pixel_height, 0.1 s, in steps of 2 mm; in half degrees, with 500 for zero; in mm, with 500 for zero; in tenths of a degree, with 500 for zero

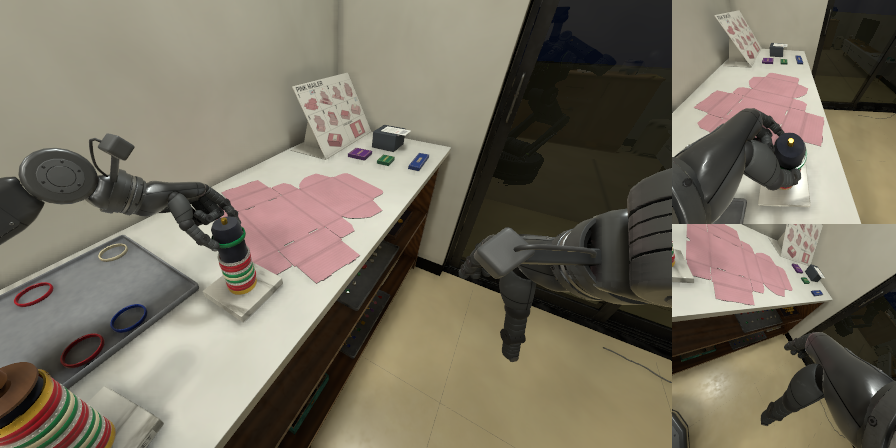R 193 291 216, 0 100 0, 0 0 100, 96, tips 15 -12 123, 21 106 124, 4 106 125, -13 107 122, -28 104 102. L -202 305 387, 60 78 -15, -24 0 -97, 37, tips 15 -11 125, 15 -83 125, 6 -44 69, -10 -41 61, -21 -40 55. Base. Camera 1268, 0 60 80, 100 0 0

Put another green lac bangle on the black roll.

R486304489 L226241469500500500485t500496500i500503500m500500500r500500500l500500500 B500500500
